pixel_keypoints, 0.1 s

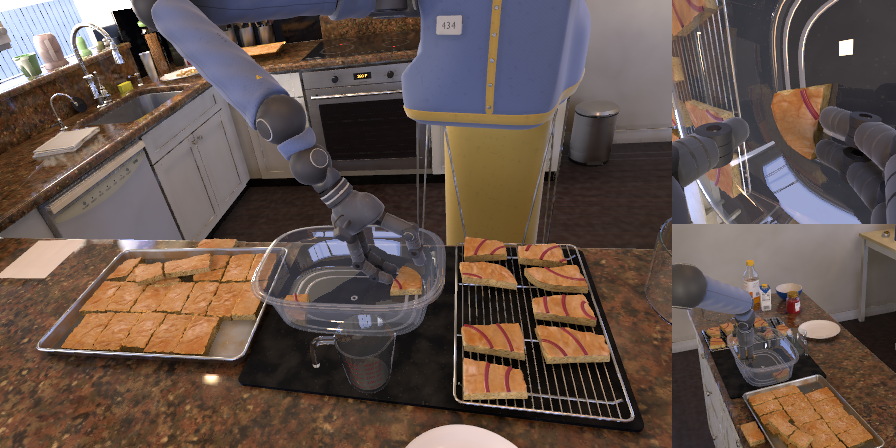R 128 79 849, 66 72 21, -64 40 65, 58, tips 0 -41 176, 15 39 178, -15 39 178. Base. Camera 615, -15 -82 -55

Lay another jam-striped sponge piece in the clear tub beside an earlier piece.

R521476484577534485544555490t500500500i500500500m500500500 B500500500
